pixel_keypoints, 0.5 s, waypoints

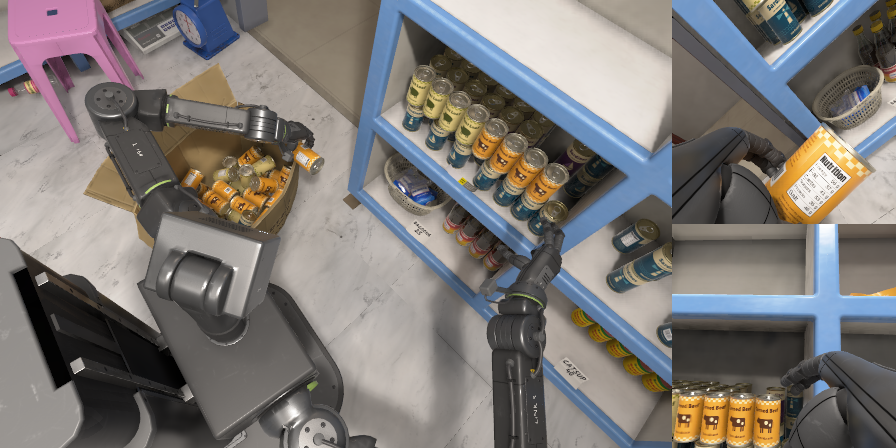R 356 24 773, -2 -55 83, 77 -54 -34, 78, tips 12 -6 104, 20 84 105, 5 85 105, -8 34 56, -18 33 50. L -97 -194 1093, -4 44 90, -70 63 -34, 47, tips 12 -10 105, 19 -69 105, 5 -69 105, -8 -35 47, -18 -35 43. Base. Camera 1364, 7 -45 -89

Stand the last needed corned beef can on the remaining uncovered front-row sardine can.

R667549511640523522665467504t500501500i500499500m500500500l500500500 L532354448524424426542415420t503465490i499519497m499518495r500501501l500500500 B500500500
